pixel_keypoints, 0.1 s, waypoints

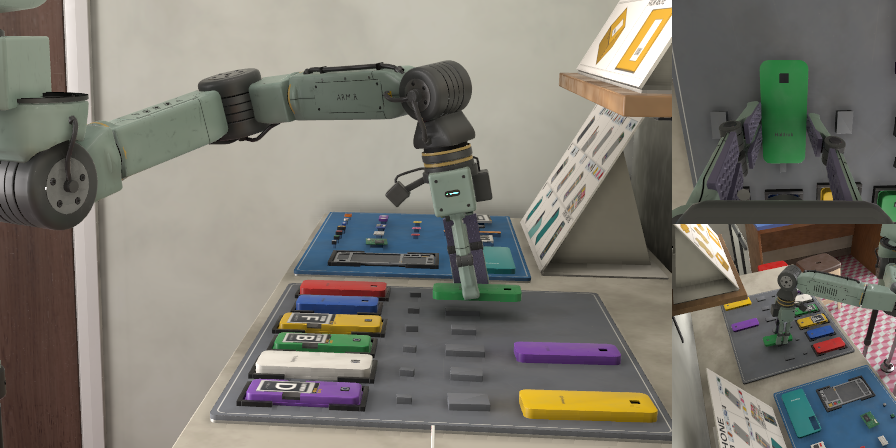R 172 71 1305, 19 97 16, -13 19 -97, 47. Base. Camera 369, 1 -98 -19

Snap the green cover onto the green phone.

R585451478603580476600598479 B500501500
